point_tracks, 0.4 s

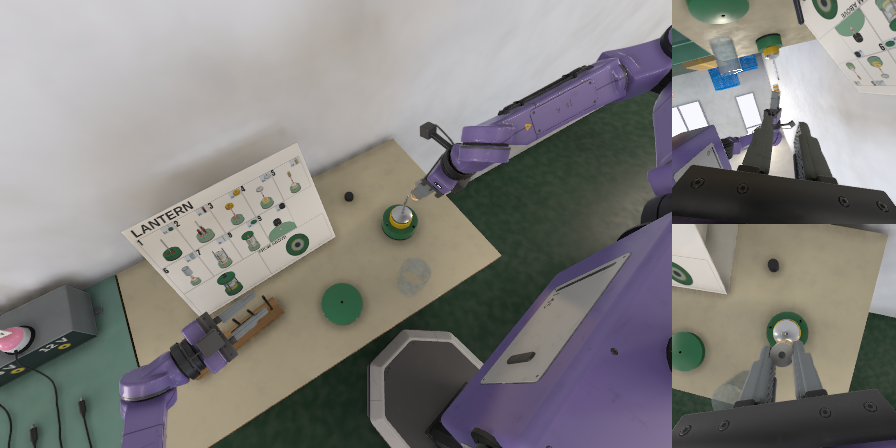R 201 -83 717, -26 26 93, 60 -72 36, 23. L -156 158 592, 72 -54 44, -59 -81 -3, 27. Base. Camera 814, -3 -47 -88
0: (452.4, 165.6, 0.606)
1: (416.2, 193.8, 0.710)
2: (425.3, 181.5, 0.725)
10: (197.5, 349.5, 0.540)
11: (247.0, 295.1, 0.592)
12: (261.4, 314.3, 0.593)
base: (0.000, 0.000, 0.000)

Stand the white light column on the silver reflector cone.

0: (443.4, 163.7, 0.617)
1: (409.9, 190.7, 0.722)
2: (417.4, 180.7, 0.735)
10: (197.8, 349.8, 0.539)
11: (247.3, 295.2, 0.591)
12: (261.7, 314.4, 0.593)
